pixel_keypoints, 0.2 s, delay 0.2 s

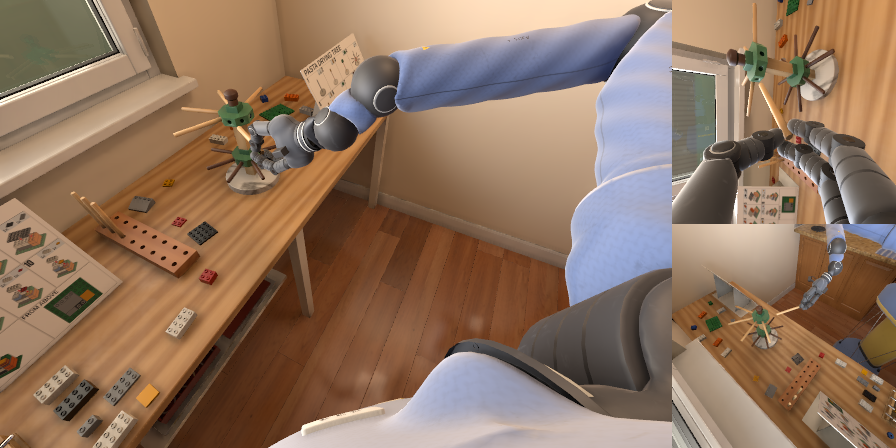R -181 -173 699, -69 -3 72, 47 74 48, 0, tips 0 -10 176, 15 14 178, -15 2 175. Base. Camera 687, 0 -65 -76

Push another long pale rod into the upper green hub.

R459386558428388549433398551t500513494i500485494m500497498 B500500500
